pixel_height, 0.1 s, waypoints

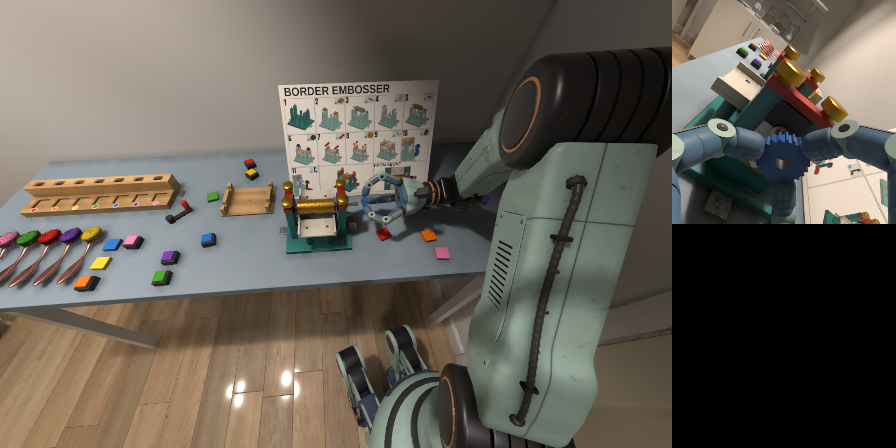R 64 403 374, -99 5 -10, -10 -17 98, 29, tips 0 -23 132, 20 11 132, -19 11 132. Base. Camera 507, 0 80 60, 100 0 0

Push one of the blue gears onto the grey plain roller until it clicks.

R360207077500500499486t500503499i496498497m505498498 B500500500
